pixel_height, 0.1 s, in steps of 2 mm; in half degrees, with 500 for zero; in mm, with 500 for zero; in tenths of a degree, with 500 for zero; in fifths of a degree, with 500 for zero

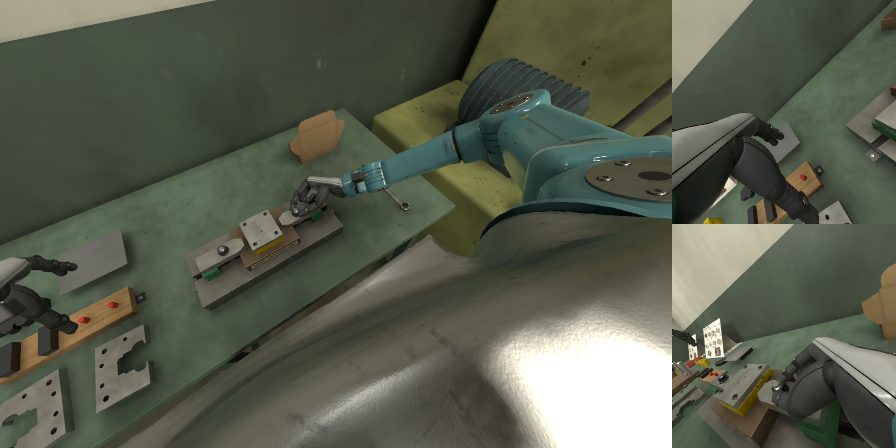R -101 491 334, -65 37 -66, -71 2 71, 2, tips 12 36 122, 16 63 126, 7 45 63. L -458 389 89, 0 100 0, 55 0 -83, 96, tips 15 12 123, 21 -106 124, 4 -106 125. Base. Head -34 59. Camera 1441, 0 86 51, 100 0 0

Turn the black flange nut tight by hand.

R297209474500508500498t509538479i510453469m500500501 L066294526500500500500 B500500500
